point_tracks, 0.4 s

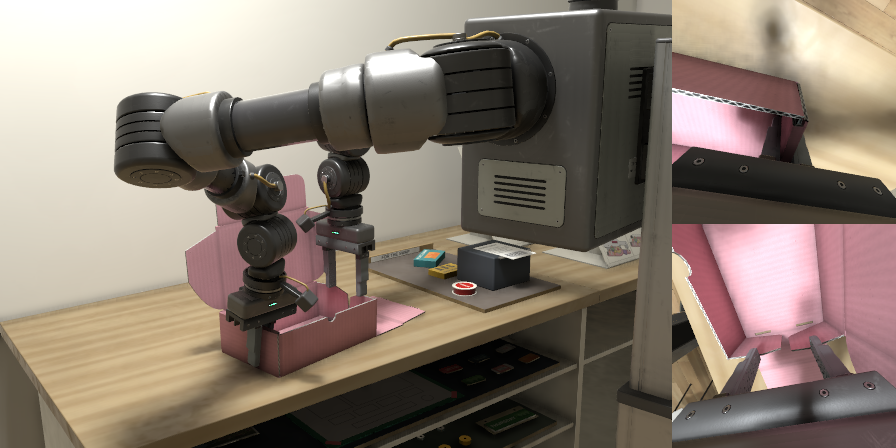R 19 115 1314, 3 97 23, -71 -14 69, 69. L -128 219 1154, -10 93 34, -71 17 -69, 9. Base. Camera 492, -3 -97 -23
0: (343.6, 222.1, 1.286)
1: (362.4, 288.9, 1.283)
2: (328.4, 279.1, 1.345)
10: (262.6, 289.9, 1.113)
11: (250.6, 357.7, 1.144)
12: (264.5, 352.4, 1.164)
base: (0.000, 0.000, 0.000)

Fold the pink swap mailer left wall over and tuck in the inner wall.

0: (343.0, 225.1, 1.289)
1: (362.0, 291.8, 1.285)
2: (327.8, 282.0, 1.347)
10: (262.6, 289.7, 1.115)
11: (249.8, 358.1, 1.144)
12: (266.8, 351.3, 1.169)
